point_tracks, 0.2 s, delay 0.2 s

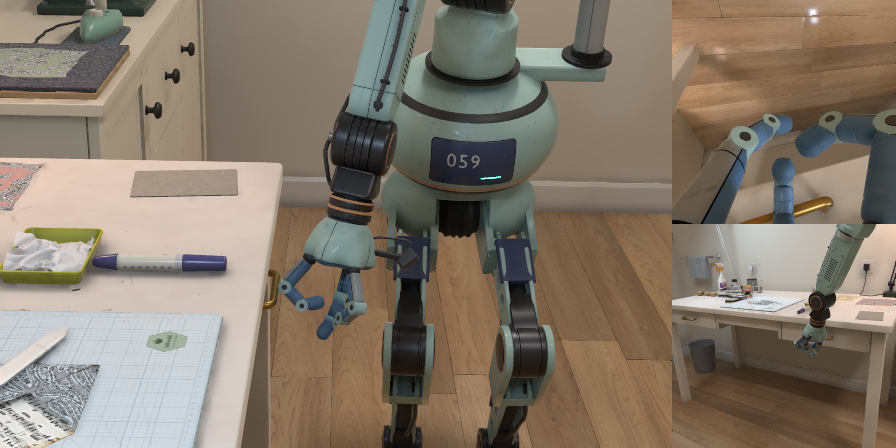R -16 139 1487, -21 97 12, -48 1 -88, 7, tips 0 1 146, 17 10 108, -13 7 107. Camera 678, 2 -92 -38
0: (342.0, 240.3, 1.473)
1: (327.9, 326.9, 1.499)
2: (317.9, 328.7, 1.475)
3: (0.000, 0.001, 0.146)
4: (0.017, 0.010, 0.108)
5: (-0.013, 0.007, 0.107)

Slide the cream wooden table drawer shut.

0: (358.6, 240.4, 1.471)
1: (347.4, 327.1, 1.500)
2: (336.2, 329.6, 1.473)
5: (-0.017, 0.010, 0.109)
